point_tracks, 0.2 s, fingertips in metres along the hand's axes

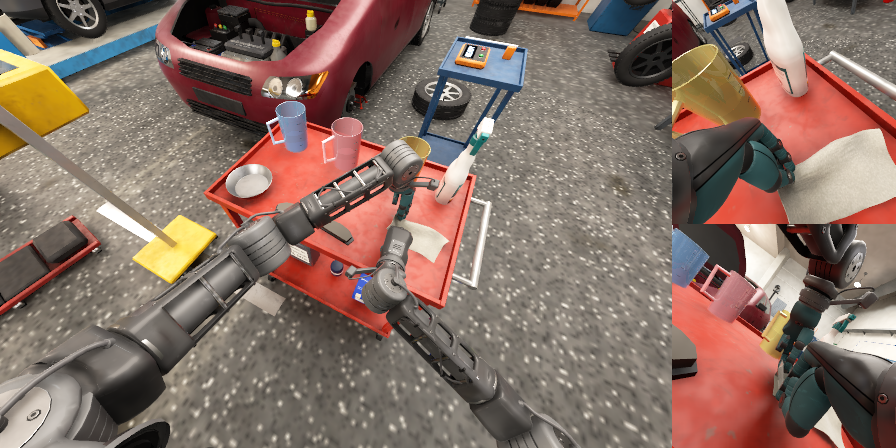R 164 48 654, 22 6 97, 35 -94 -2, 0, tips 21 45 80, 17 48 124, 6 44 75, -10 40 67. L 198 -27 683, -4 82 58, -46 50 -74, 0, tips 17 -40 124, 24 -51 125, 6 -51 125, -10 -41 62. Camera 1445, 0 -54 -84
0: (392.4, 239.8, 0.537)
1: (390.0, 242.5, 0.654)
2: (392.4, 236.1, 0.654)
3 thumb: (0.021, 0.045, 0.080)
4 index: (0.017, 0.048, 0.124)
5 middle: (0.006, 0.044, 0.075)
6 ring: (-0.010, 0.040, 0.067)
10: (408.8, 177.5, 0.614)
11: (399.0, 215.8, 0.676)
12: (400.6, 212.7, 0.690)
13 thumb: (0.017, -0.040, 0.124)
14 index: (0.024, -0.051, 0.125)
15 middle: (0.006, -0.051, 0.125)
16 ring: (-0.010, -0.041, 0.062)

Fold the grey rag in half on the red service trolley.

0: (393.8, 235.4, 0.545)
1: (391.1, 239.1, 0.662)
2: (393.5, 232.7, 0.661)
3 thumb: (0.022, 0.044, 0.080)
4 index: (0.017, 0.048, 0.125)
5 middle: (0.006, 0.044, 0.074)
10: (408.7, 177.5, 0.614)
11: (399.0, 215.8, 0.676)
12: (400.6, 212.7, 0.691)
13 thumb: (0.015, -0.042, 0.124)
14 index: (0.023, -0.050, 0.125)
15 middle: (0.007, -0.051, 0.125)
